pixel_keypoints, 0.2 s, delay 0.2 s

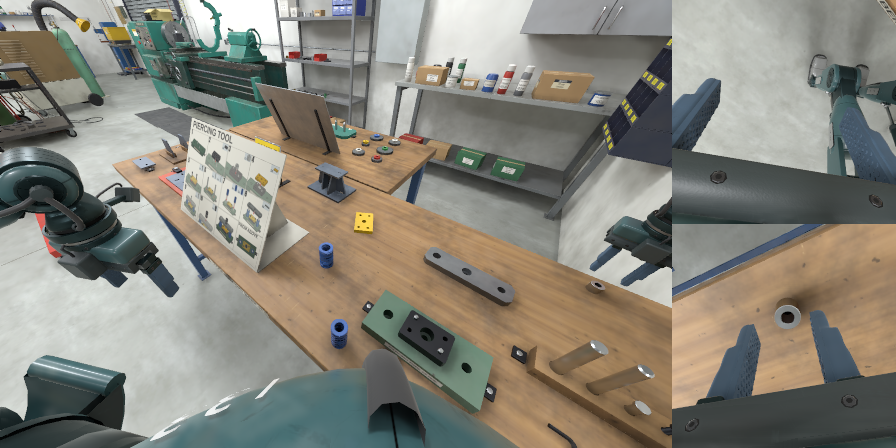R 617 108 501, -1 75 66, 65 50 -56, 42. L -339 105 395, 0 75 66, 98 12 -13, 97. Base. Head 10 42. Camera 475, 0 -75 -66

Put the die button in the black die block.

R813533534747572529782599532 L260515500 B500500500
